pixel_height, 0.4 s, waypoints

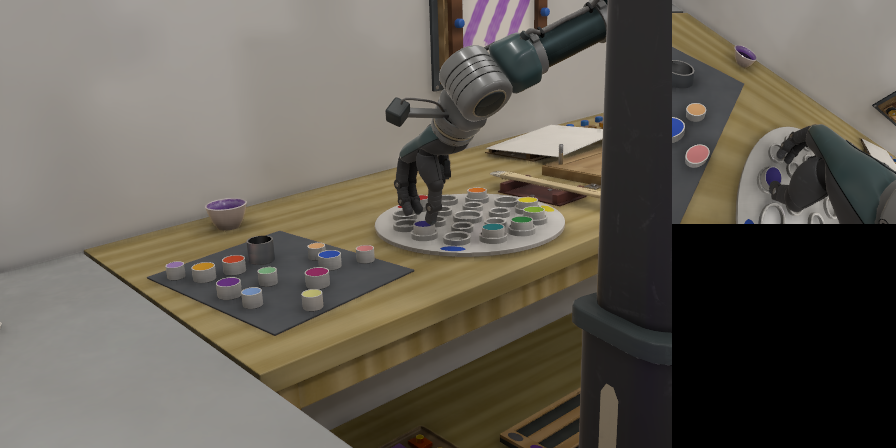R 100 325 1034, -3 100 4, -42 -4 91, 32, tips 15 24 124, 24 70 125, 7 71 125, -10 41 58, -22 41 52. Base. Camera 372, -2 31 95, 100 7 0

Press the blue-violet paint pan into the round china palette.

R417218029505500502501t500500500i500501500m500499500r500499506l500499506 B500500500
